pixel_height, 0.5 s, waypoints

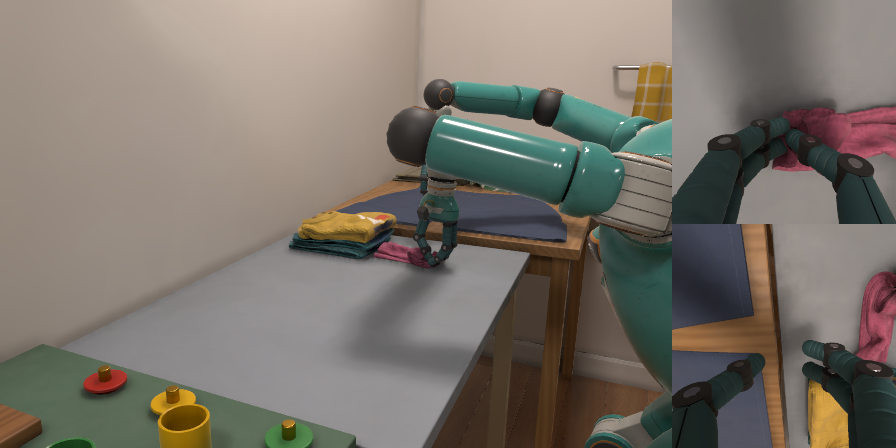R 241 297 1410, -1 100 1, -46 0 -89, 34, tips 0 -27 145, 12 25 147, -12 25 147. L 211 403 1212, -6 100 4, -76 -8 65, 0, tips 0 10 145, 12 -3 146, -12 -4 147. Base. Camera 425, 0 26 97, 100 1 0

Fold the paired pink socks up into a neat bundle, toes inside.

R433191128500500500499t500500500i500500500m500500500 L432256024500500500500t500472483i500520488m500524486
